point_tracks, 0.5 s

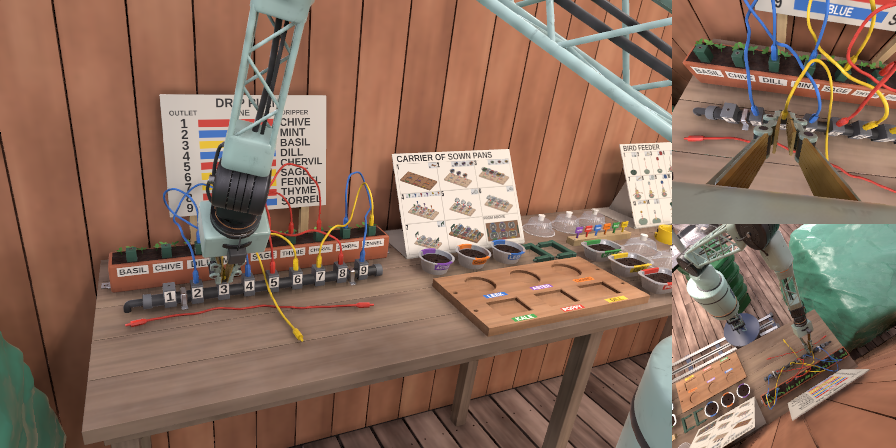R -248 108 1070, -28 50 82, 93 -8 36, 11. Base. Camera 602, 6 -92 -38
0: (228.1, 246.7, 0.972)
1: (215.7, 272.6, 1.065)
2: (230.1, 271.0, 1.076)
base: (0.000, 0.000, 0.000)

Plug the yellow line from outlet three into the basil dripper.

0: (228.3, 244.2, 0.965)
1: (212.9, 271.1, 1.055)
2: (233.0, 268.9, 1.071)
